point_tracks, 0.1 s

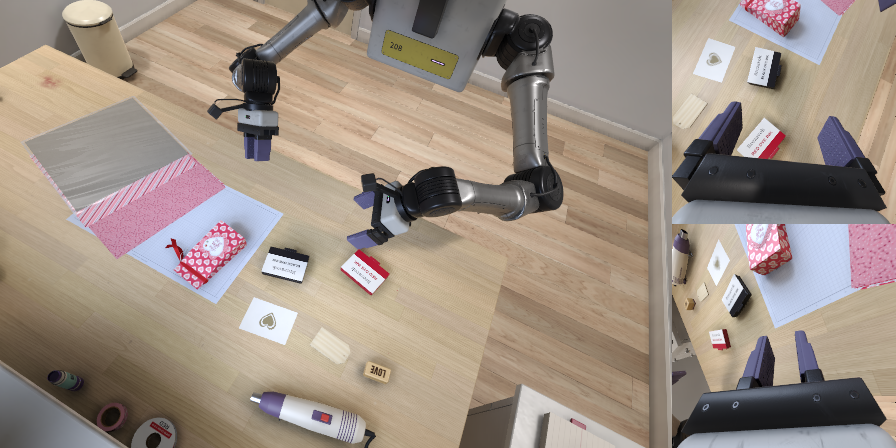R -189 -167 869, -8 95 31, -71 -28 65, 28. L 50 -7 746, -76 28 59, 16 -79 59, 94. Base. Camera 778, 10 -55 -83
0: (257.2, 101.2, 0.832)
1: (262.2, 155.3, 0.853)
2: (250.7, 152.2, 0.885)
10: (410.5, 201.1, 0.676)
11: (362.4, 198.8, 0.780)
12: (355.8, 242.4, 0.712)
base: (0.000, 0.000, 0.000)

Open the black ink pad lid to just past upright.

0: (270.6, 123.9, 0.837)
1: (269.8, 176.7, 0.850)
2: (264.5, 174.3, 0.882)
10: (391.6, 214.2, 0.692)
11: (346.1, 210.7, 0.794)
12: (337.5, 253.2, 0.724)
